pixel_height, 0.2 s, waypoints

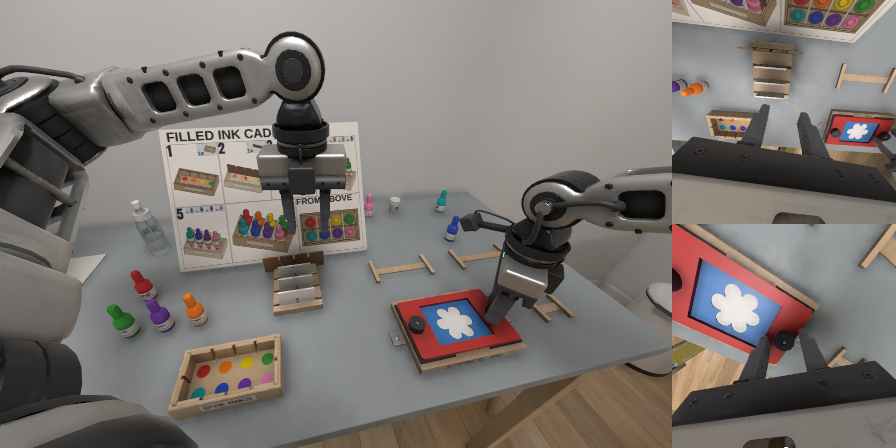R 272 353 254, 0 100 0, 58 0 82, 40. L -44 223 311, -1 100 0, 100 1 4, 40. Base. Head 29 35. Camera 395, 0 58 82, 100 0 0

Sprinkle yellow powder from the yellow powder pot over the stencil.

R499300057500499500500 L307224172 B500500500
